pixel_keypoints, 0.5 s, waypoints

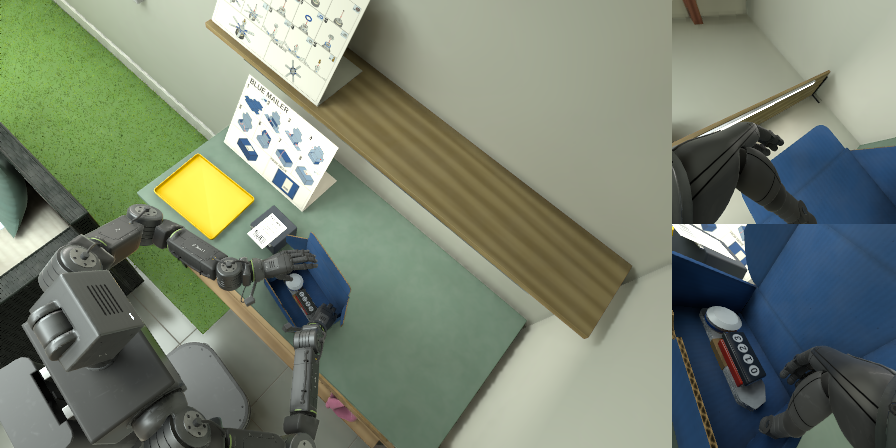R -52 303 1463, -8 34 94, 50 -80 33, 51, tips 13 8 105, 18 71 105, 3 71 105, -10 72 102, -23 74 92. L -95 134 1283, 64 21 74, -72 48 49, 81, tips 12 10 103, 17 -89 104, 4 -90 105, -10 -90 103, -23 -88 86. Base. Camera 1505, 12 -42 -90

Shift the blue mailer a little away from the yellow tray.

R486632500477658498489624501t498498499i500500500m500500500r500500500l499500500 L434560500t500501499i500500500m500500500r500500500l499499500 B500500500
